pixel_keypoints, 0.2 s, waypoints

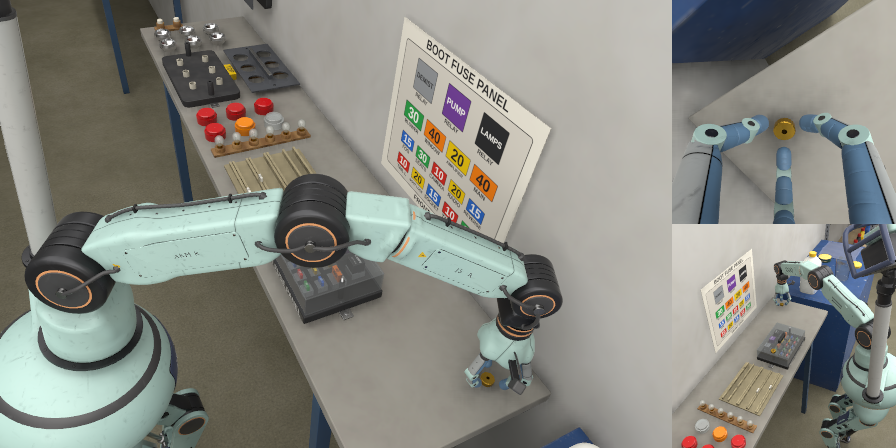R 283 277 968, -6 73 68, -83 -42 37, 39, tips 0 -28 147, 24 14 147, -24 14 147. Base. Camera 1753, 7 -72 -69

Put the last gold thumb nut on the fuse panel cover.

R669670505667740503635712505t500500500i500500500m499500500 B500500500
